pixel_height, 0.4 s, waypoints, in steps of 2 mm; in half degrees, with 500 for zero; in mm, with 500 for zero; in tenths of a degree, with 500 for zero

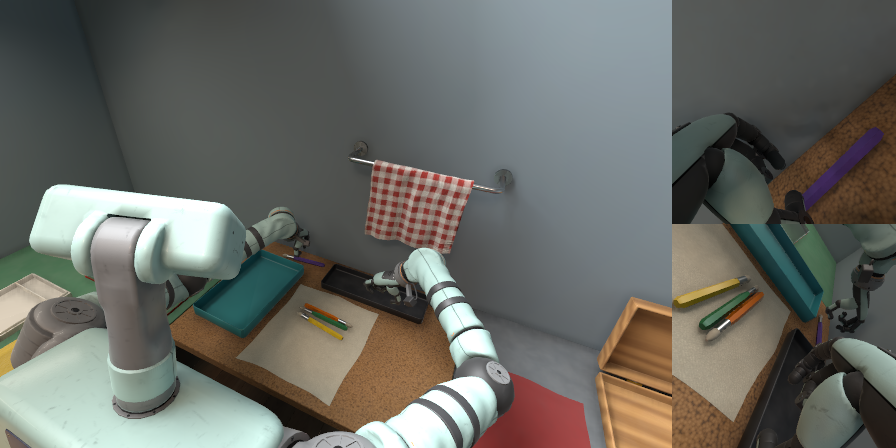R 150 680 675, 7 99 12, -84 -1 55, 30, tips 13 10 91, 13 69 91, 5 36 62. L -87 714 915, 1 100 3, -34 3 -94, 13, tips 14 -21 90, 14 -56 91, 5 -37 62. Base. Camera 1559, 2 55 84, 100 -4 0

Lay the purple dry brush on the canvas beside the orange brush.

R381297439500500500499t500500500i500500500m500500500 L302256410497499501501t500500500i499497500m500500500 B500500500
